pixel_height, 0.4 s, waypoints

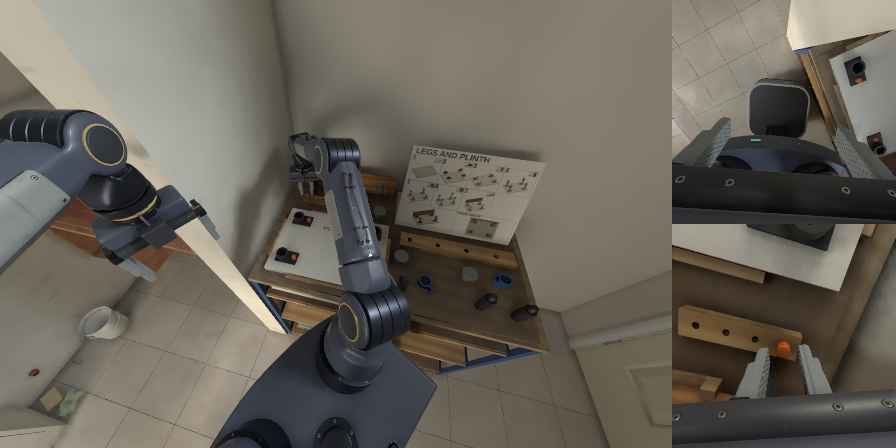R -122 664 689, 0 100 0, -99 0 -10, 30. L -284 361 213, 0 100 0, 69 0 73, 110. Base. Head -46 52. Camera 727, 0 79 61, 100 0 0

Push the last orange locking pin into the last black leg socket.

R306193047500500500500 L182252366500500500500 B500500500 E500500
